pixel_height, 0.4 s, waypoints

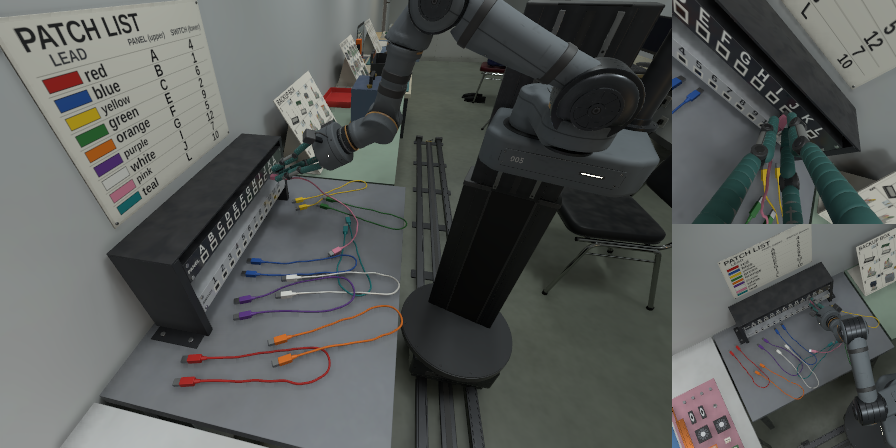R -153 398 702, -85 50 16, -48 -86 15, 16. Base. Camera 576, -1 63 77, 100 1 0

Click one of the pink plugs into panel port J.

R279172180501498500484 B500500500
